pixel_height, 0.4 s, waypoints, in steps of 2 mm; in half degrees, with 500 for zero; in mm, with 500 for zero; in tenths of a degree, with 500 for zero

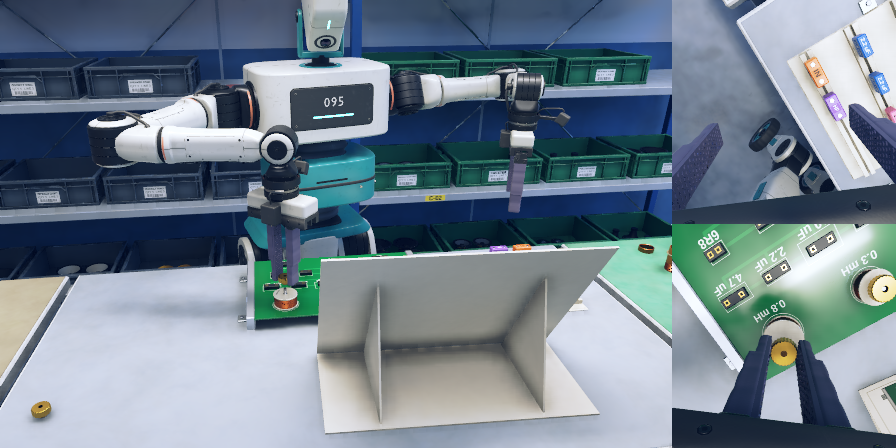R -99 514 943, 0 100 0, 85 0 -52, 25. L 424 465 1245, 0 100 0, -24 1 -97, 128. Base. Camera 1423, 0 40 92, 100 0 0

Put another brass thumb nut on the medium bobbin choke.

R284280448500501499475 L512196479500501500500 B500500500
